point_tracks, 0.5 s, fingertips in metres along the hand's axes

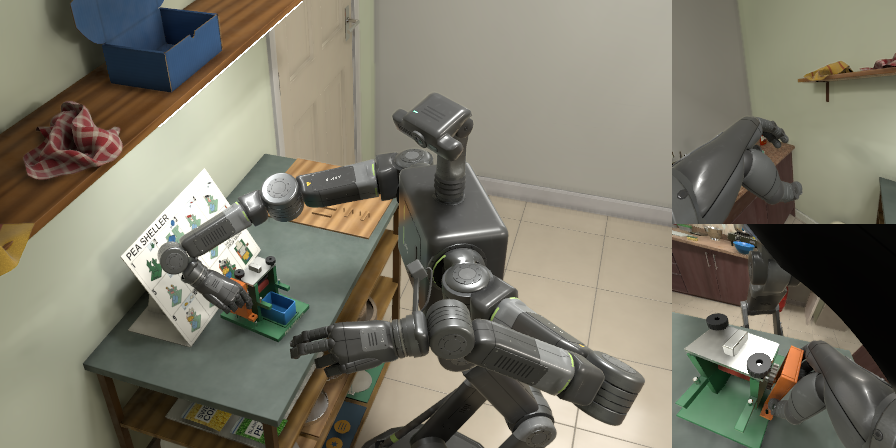R -248 201 1908, 26 52 81, 85 28 -45, 26, tips 16 19 124, 15 74 126, 6 45 63, -10 43 56, -22 42 51. L -32 201 1203, -65 34 69, 75 10 65, 61, tips 15 -8 124, 24 -85 125, 6 -85 125, -10 -40 66, -21 -39 59. Base. Camera 1382, -3 -80 -59
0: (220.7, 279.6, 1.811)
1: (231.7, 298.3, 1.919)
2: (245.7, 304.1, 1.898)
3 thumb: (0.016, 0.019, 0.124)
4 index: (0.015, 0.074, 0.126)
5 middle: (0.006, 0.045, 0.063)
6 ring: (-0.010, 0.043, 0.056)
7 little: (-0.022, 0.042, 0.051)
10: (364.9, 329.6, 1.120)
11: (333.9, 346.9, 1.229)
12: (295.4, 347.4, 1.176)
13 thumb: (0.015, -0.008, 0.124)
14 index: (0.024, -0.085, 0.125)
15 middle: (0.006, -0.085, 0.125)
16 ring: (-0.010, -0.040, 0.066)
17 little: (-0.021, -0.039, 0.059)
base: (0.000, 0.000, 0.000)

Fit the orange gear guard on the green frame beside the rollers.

0: (221.9, 281.9, 1.819)
1: (235.1, 301.3, 1.923)
2: (244.3, 305.2, 1.910)
3 thumb: (0.017, 0.037, 0.120)
4 index: (0.017, 0.056, 0.122)
5 middle: (0.006, 0.045, 0.062)
10: (365.0, 329.2, 1.121)
11: (334.0, 346.5, 1.230)
12: (295.4, 347.0, 1.176)
17 little: (-0.021, -0.039, 0.060)
